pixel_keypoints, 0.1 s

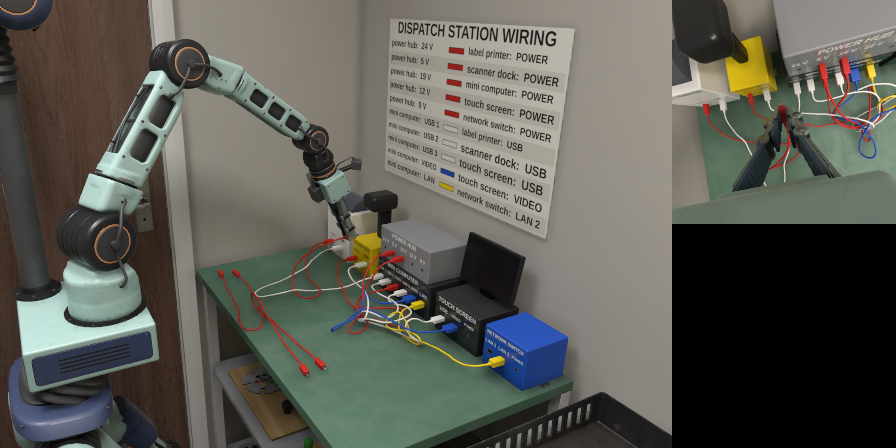R 31 18 1547, 32 77 55, 52 34 -78, 11. Base. Camera 730, 1 -94 -35

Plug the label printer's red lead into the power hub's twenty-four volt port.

R512467494526521490529525495 B500500500
